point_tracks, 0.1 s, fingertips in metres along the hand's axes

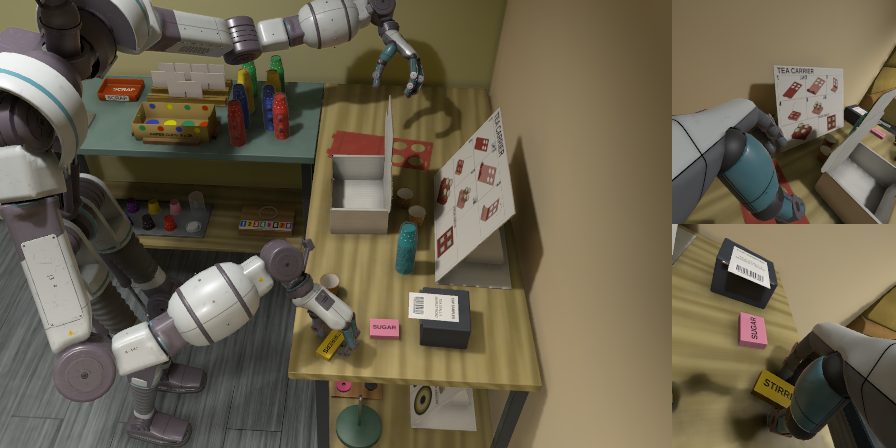R -5 266 1523, 1 72 70, 84 37 -39, 46, tips 22 23 153, 30 89 154, 6 89 154. L 169 -407 1933, -30 95 4, -90 -30 31, 78, tips 22 -9 153, 30 -107 155, 6 -107 154. Base. Camera 1279, 0 -71 -70
0: (332.1, 305.0, 1.439)
1: (321.0, 331.2, 1.536)
2: (344.8, 343.6, 1.510)
3 thumb: (0.022, 0.023, 0.153)
4 index: (0.030, 0.089, 0.154)
5 middle: (0.006, 0.089, 0.154)
10: (404.5, 46.2, 1.928)
11: (376.7, 81.4, 1.948)
12: (407.6, 89.2, 1.918)
13 thumb: (0.022, -0.009, 0.153)
14 index: (0.030, -0.107, 0.155)
15 middle: (0.006, -0.107, 0.154)
base: (0.000, 0.000, 0.000)

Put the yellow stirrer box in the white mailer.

0: (332.0, 305.5, 1.440)
1: (322.4, 332.5, 1.535)
2: (343.6, 343.5, 1.512)
3 thumb: (0.021, 0.026, 0.153)
4 index: (0.030, 0.085, 0.154)
5 middle: (0.006, 0.085, 0.154)
10: (404.5, 46.3, 1.929)
11: (376.8, 81.6, 1.949)
12: (407.8, 89.3, 1.918)
13 thumb: (0.022, -0.008, 0.153)
